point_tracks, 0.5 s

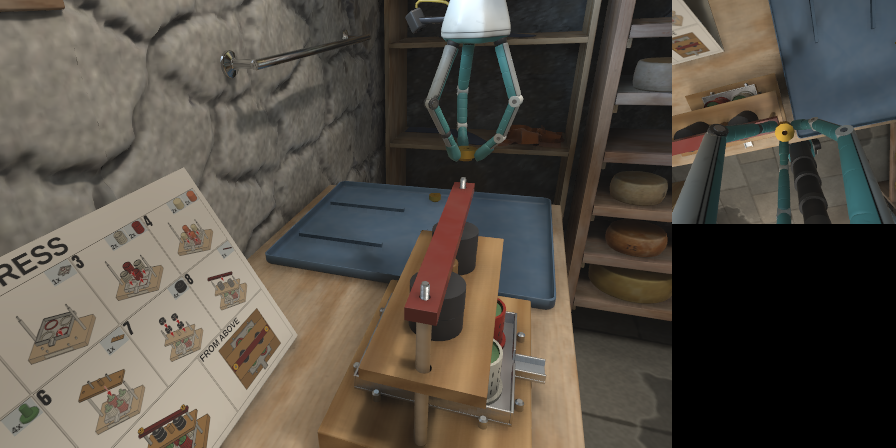R 183 -102 625, 6 90 44, 90 -23 36, 22, tips 0 -17 198, 16 9 199, -15 9 198. Base. Camera 453, -6 -90 -43
0: (471.7, 59.6, 0.573)
1: (453.1, 152.8, 0.618)
2: (477.2, 147.6, 0.633)
3: (0.000, -0.017, 0.198)
4: (0.016, 0.009, 0.199)
5: (-0.015, 0.009, 0.198)
base: (0.000, 0.000, 0.000)

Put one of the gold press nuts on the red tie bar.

0: (471.7, 61.1, 0.546)
1: (456.9, 157.5, 0.593)
2: (472.9, 153.8, 0.603)
3: (0.000, 0.000, 0.192)
4: (-0.011, -0.006, 0.187)
5: (0.010, -0.004, 0.188)
